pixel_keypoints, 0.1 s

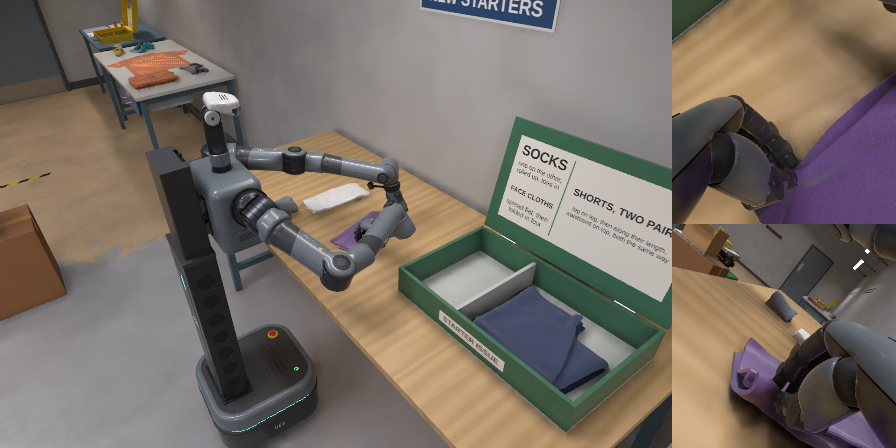R 98 64 1756, -24 61 76, -67 -67 33, 1, tips 15 43 121, 25 61 125, 6 60 125, -13 54 121. L 210 -14 1858, -23 60 76, -68 -66 32, 0, tips 17 -42 122, 25 -58 125, 6 -57 125, -13 -51 121. Base. Camera 1076, -6 -83 -56

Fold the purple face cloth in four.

R535495499526525500524522498t507529484i498477490m500486493r500500499 L562464500t505468482i498523489m500512494r500499500 B500500500
